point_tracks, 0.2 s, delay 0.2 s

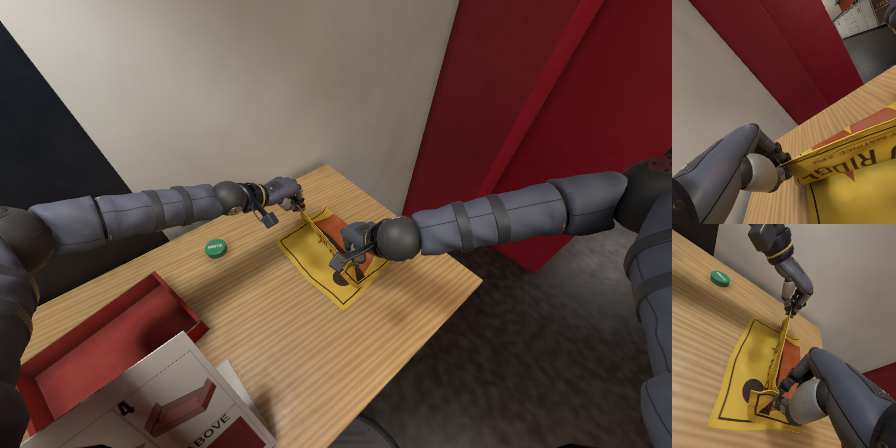R 40 82 631, -1 65 76, -45 -69 57, 0, tips 15 34 124, 17 48 125, 6 46 63, -11 43 55, -22 42 50. L -104 -47 747, 24 41 88, -62 76 -18, 0, tips 13 -43 124, 22 -52 126, 2 -49 125, -13 -47 122, -28 -49 109. Base. Head 0 49. Camera 1441, 0 -66 -75
0: (355.3, 225.4, 0.539)
1: (354.0, 261.0, 0.625)
2: (349.9, 254.6, 0.637)
3: (0.015, 0.034, 0.124)
4: (0.017, 0.048, 0.125)
5: (0.006, 0.046, 0.063)
6: (-0.011, 0.043, 0.055)
7: (-0.022, 0.042, 0.050)
10: (279.7, 183.3, 0.642)
11: (295.6, 209.0, 0.746)
12: (300.2, 203.7, 0.749)
13: (0.013, -0.043, 0.124)
14: (0.022, -0.052, 0.126)
15: (0.002, -0.049, 0.125)
16: (-0.013, -0.047, 0.122)
17: (-0.028, -0.049, 0.109)
base: (0.000, 0.000, 0.000)
head: (-0.001, 0.852)

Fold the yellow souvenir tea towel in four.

0: (344.3, 242.1, 0.552)
1: (345.4, 275.1, 0.637)
2: (340.9, 269.0, 0.648)
3: (0.019, 0.067, 0.108)
4: (0.024, 0.014, 0.102)
6: (-0.010, 0.044, 0.055)
10: (272.1, 196.8, 0.653)
11: (288.2, 220.9, 0.756)
12: (292.9, 215.7, 0.760)
13: (0.019, -0.077, 0.106)
14: (0.019, -0.029, 0.115)
15: (0.004, -0.040, 0.120)
head: (-0.001, 0.855)
